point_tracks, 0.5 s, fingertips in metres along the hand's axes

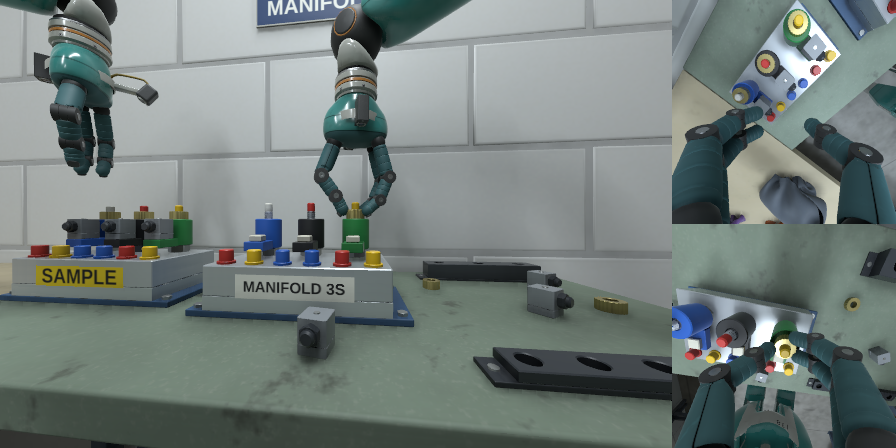R 26 -25 318, -1 100 1, 99 1 13, 15, tips 0 -17 144, 12 13 146, -12 15 146. L -357 -90 318, 0 100 1, 55 1 -83, 45, tips 0 31 145, 12 -31 147, -12 -31 146. Base. Head 6 0. Camera 105, 0 -100 0
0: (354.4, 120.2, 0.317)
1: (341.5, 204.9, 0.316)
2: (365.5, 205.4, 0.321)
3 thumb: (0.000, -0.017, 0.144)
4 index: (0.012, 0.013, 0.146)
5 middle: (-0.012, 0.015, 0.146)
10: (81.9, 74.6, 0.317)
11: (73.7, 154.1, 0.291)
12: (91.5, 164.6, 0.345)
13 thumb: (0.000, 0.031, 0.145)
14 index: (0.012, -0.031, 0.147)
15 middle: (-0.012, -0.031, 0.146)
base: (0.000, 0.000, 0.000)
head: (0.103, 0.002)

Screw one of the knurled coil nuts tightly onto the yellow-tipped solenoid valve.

0: (375.9, 99.3, 0.311)
1: (359.1, 184.5, 0.303)
2: (390.3, 186.8, 0.321)
3 thumb: (0.000, -0.024, 0.145)
4 index: (0.012, 0.023, 0.146)
5 middle: (-0.012, 0.023, 0.146)
10: (81.1, 73.9, 0.316)
11: (72.8, 153.5, 0.290)
12: (90.9, 164.2, 0.344)
13 thumb: (0.000, 0.032, 0.145)
15 middle: (-0.012, -0.030, 0.146)
head: (0.103, 0.000)
